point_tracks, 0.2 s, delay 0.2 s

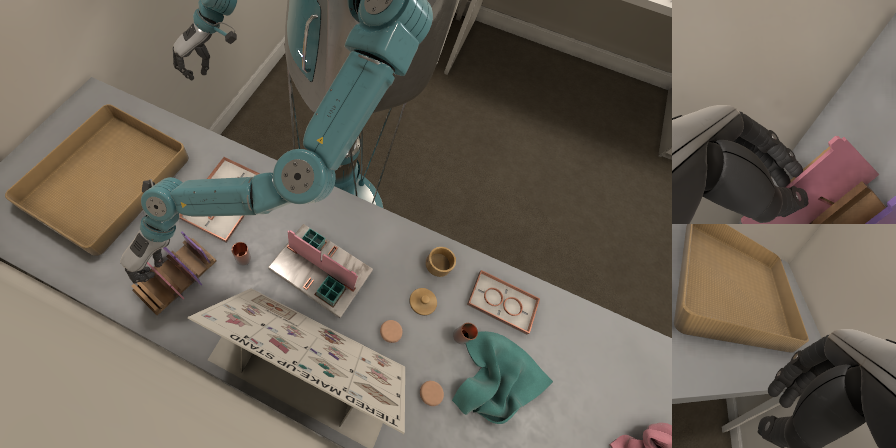R -387 -421 1137, -6 44 89, -94 27 -20, 20, tips 15 30 124, 24 64 125, 7 64 125. L -413 98 923, -5 44 90, 66 -66 36, 10, tips 15 -34 125, 24 -59 126, 6 -59 126. Base. Camera 1009, 6 -44 -90
0: (184.0, 34.2, 1.030)
1: (202.9, 69.8, 1.141)
2: (188.5, 72.7, 1.133)
3: (0.015, 0.030, 0.124)
4: (0.024, 0.064, 0.125)
5: (0.007, 0.064, 0.125)
10: (130.2, 245.8, 0.815)
11: (156.9, 261.7, 0.928)
12: (146.0, 271.1, 0.917)
13: (0.015, -0.034, 0.125)
14: (0.024, -0.059, 0.126)
15: (0.006, -0.059, 0.126)
base: (0.000, 0.000, 0.000)

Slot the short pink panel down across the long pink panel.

0: (184.1, 34.2, 1.030)
1: (203.0, 69.8, 1.141)
2: (188.5, 72.7, 1.133)
3: (0.015, 0.029, 0.124)
5: (0.007, 0.065, 0.125)
10: (131.8, 247.2, 0.822)
11: (156.2, 264.4, 0.934)
12: (149.0, 270.6, 0.926)
13: (0.016, -0.042, 0.124)
14: (0.024, -0.051, 0.125)
15: (0.006, -0.051, 0.125)
